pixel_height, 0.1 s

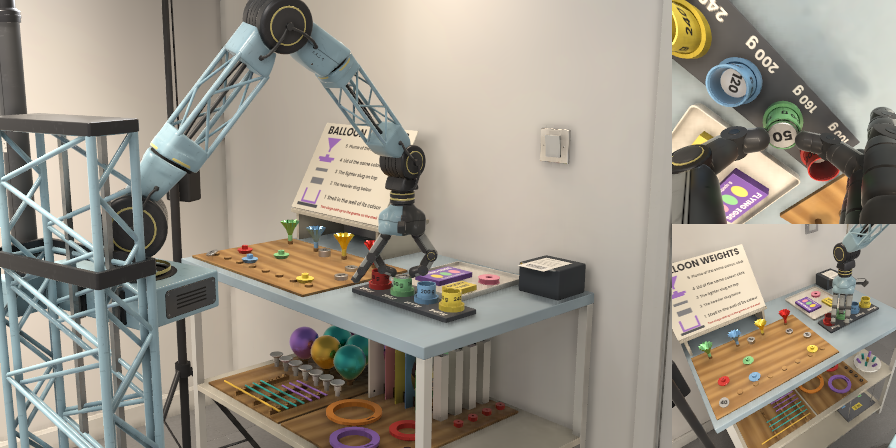R 155 523 1925, 0 100 0, -99 0 15, 27, tips 0 -28 158, 30 108 170, 0 23 160, -30 104 173. Camera 584, 0 20 98, 100 1 0

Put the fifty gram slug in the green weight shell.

R401274060500500500502t500499500i500501500m500501500r500501500
